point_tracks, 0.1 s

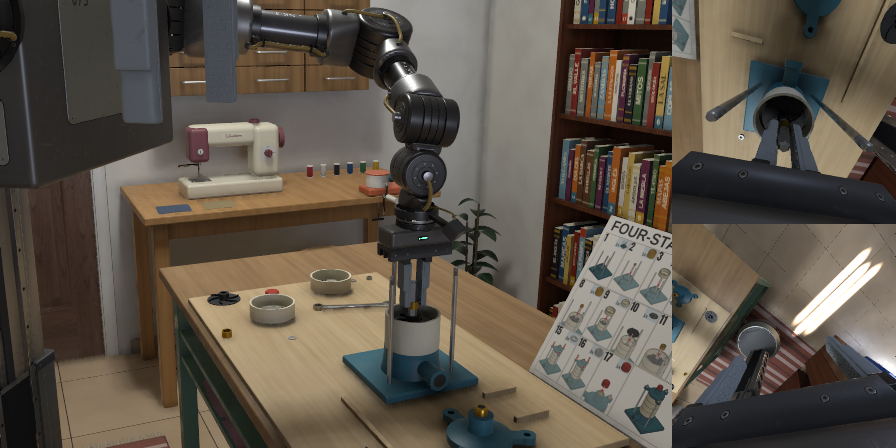R -94 -83 472, 0 97 26, -22 25 -94, 110. L 124 119 1211, -1 97 26, -92 10 -39, 18. Base. Camera 579, 0 -97 -26
0: (175.6, -115.3, 0.441)
1: (222.6, 83.2, 0.533)
2: (137.0, 101.3, 0.411)
10: (414.7, 224.9, 1.180)
11: (401.6, 298.2, 1.203)
12: (422.2, 295.0, 1.218)
base: (0.000, 0.000, 0.000)

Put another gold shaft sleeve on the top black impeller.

0: (175.6, -115.1, 0.441)
1: (222.7, 83.4, 0.533)
2: (137.1, 101.6, 0.411)
10: (414.3, 232.2, 1.183)
11: (402.2, 305.1, 1.207)
12: (421.2, 302.0, 1.221)
